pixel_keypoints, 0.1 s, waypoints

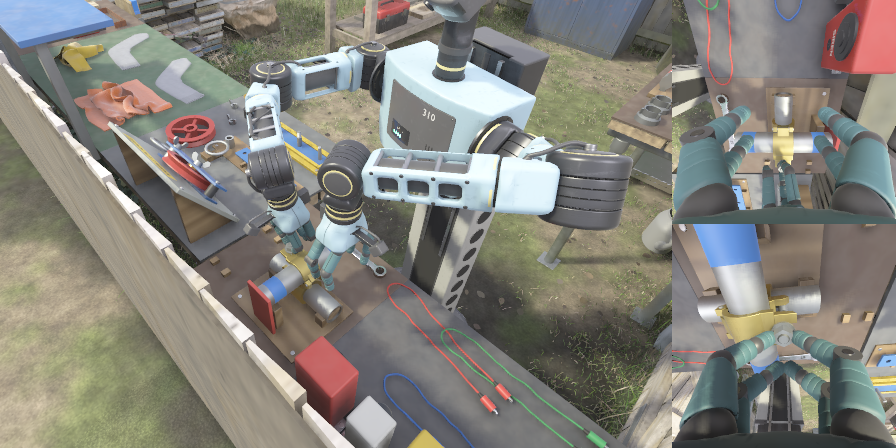R -83 33 886, 13 59 79, -62 -57 53, 14, tips 18 -15 130, 19 15 130, -19 6 128, -19 -6 127. L 8 75 756, -3 70 72, -72 48 -49, 70, tips 18 43 131, 19 -43 132, -19 -43 131, -19 43 132. Base. Camera 809, 2 -70 -72

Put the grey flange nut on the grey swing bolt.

R447469502465533496457514503t500496500i500504500m500504500r500496500 L505491499483581498522540501t500500500i500500500m500499500r500501500 B501500500
